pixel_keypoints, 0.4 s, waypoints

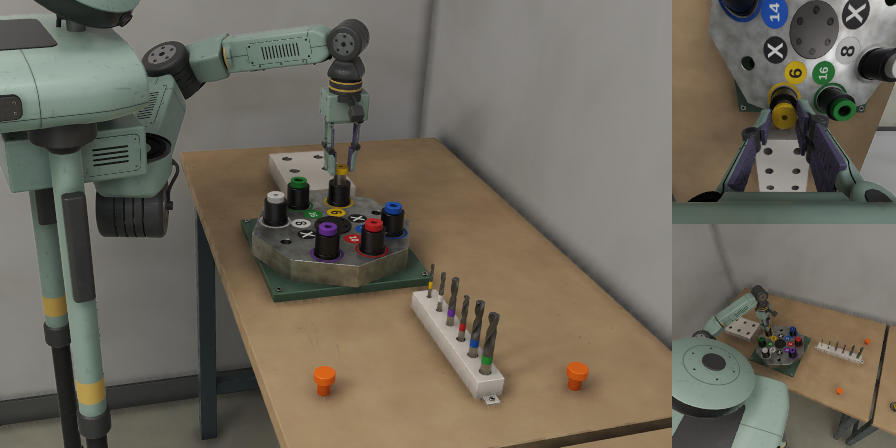R 10 -123 1683, -5 89 45, -95 8 -29, 31. Base. Camera 787, 5 -89 -44

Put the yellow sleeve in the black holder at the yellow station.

R506337506508421503499422508
